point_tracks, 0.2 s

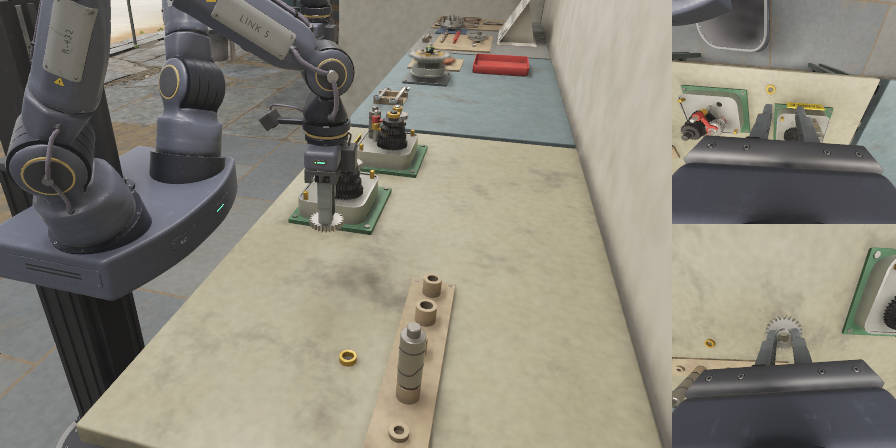R -15 -20 831, -1 87 49, 15 -48 86, 21. L -43 -342 1211, 0 87 49, 29 -47 83, 33. Base. Camera 1358, 0 -87 -49
0: (325.6, 138.8, 0.772)
1: (323.6, 216.7, 0.813)
2: (327.9, 204.8, 0.848)
10: (315.3, 20.4, 1.153)
11: (319.9, 72.8, 1.233)
12: (312.5, 78.1, 1.189)
base: (0.000, 0.000, 0.000)

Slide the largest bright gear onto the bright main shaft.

0: (331.4, 117.1, 0.813)
1: (330.8, 189.5, 0.863)
2: (332.8, 184.4, 0.880)
